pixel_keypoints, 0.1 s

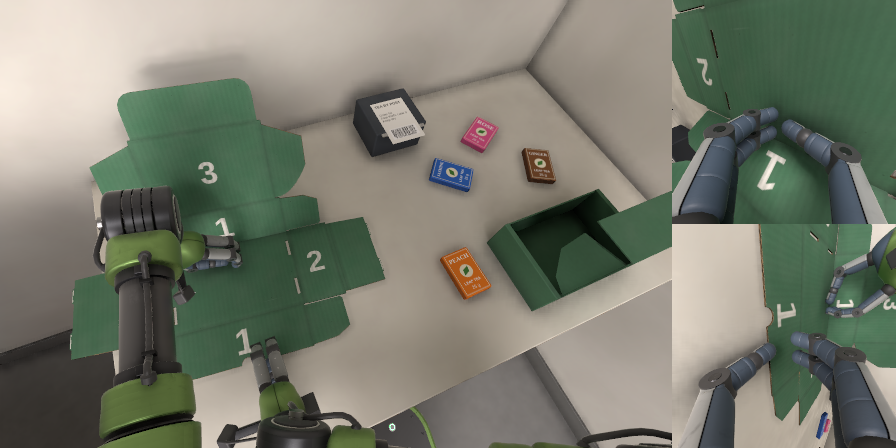R -107 212 572, -34 -37 86, -18 -88 -45, 16, tips 0 -18 145, 12 16 147, -12 16 147. L -201 65 654, 42 21 89, -87 37 32, 4, tips 0 6 141, 12 -15 147, -12 -15 147. Base. Camera 636, 6 -47 -88

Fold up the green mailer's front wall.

R448783510435704509428676505t500500501i500500500m500500500 L340544517381566522405550506t500536509i500500500m500500500 B500500500
